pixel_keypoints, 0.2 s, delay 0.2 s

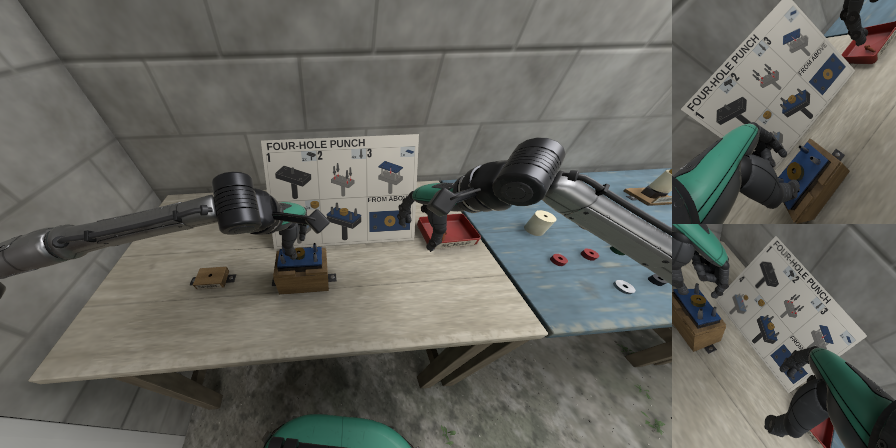R 169 15 463, 0 71 70, -41 -64 65, 65, tips 15 7 125, 24 87 126, 7 87 125, -10 40 66, -21 39 59. L -84 45 492, 1 72 70, -25 68 -69, 23, tips 16 -21 125, 15 -73 126, 6 -43 73, -10 -40 65, -21 -39 59. Base. Head 5 37. Camera 517, -1 -71 -70

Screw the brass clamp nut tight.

R598437500595533495567489504t500501500i500500500m500500500r500500499l500500500 L417445410427530418438505433t501500500i500500500m500500501r500500501l501500500 B500500500
